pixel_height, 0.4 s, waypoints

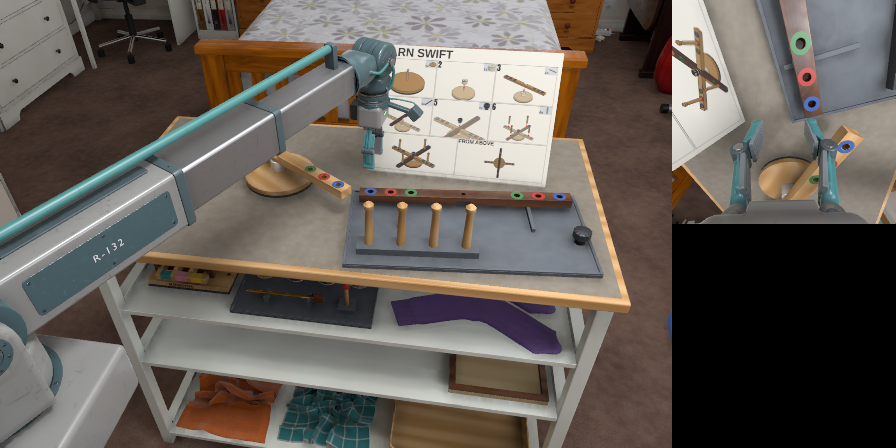R 56 676 1087, 0 100 0, -33 0 -94, 52. Base. Camera 778, -2 62 78, 100 4 0

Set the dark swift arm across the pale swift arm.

R448181070500473499500
